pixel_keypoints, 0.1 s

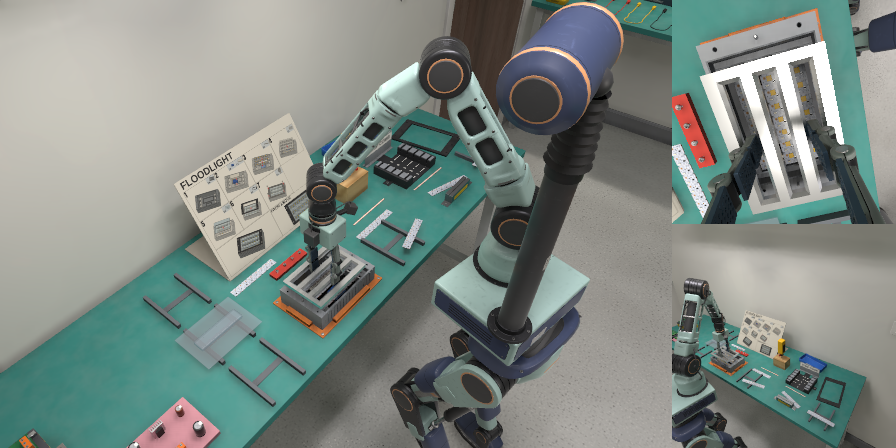R -29 115 1346, 1 72 69, 77 43 -46, 56. Base. Camera 1112, -1 -72 -69

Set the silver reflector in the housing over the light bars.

R489517513481557511501577514 B500500500
